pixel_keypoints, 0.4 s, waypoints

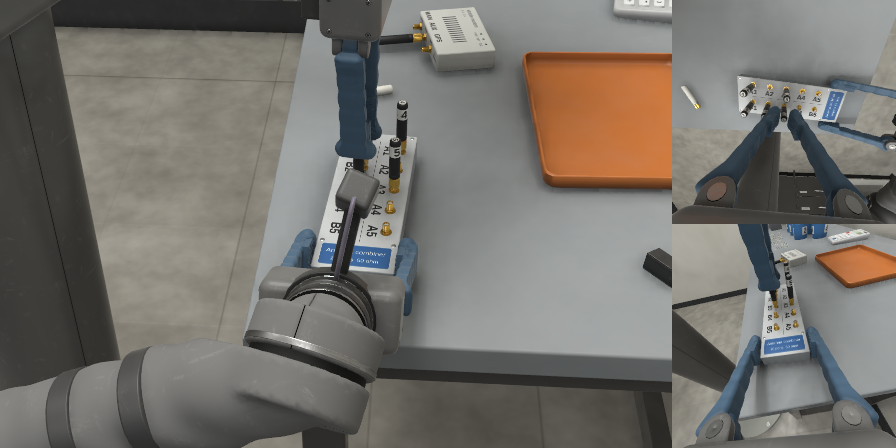R 16 27 887, 14 -24 96, 99 8 -12, 69. L 20 -78 922, 1 77 63, -19 62 -76, 13. Camera 604, -1 -78 -63

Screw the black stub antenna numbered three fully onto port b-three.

R499613500472541499565553501 L523178501536375505507354496
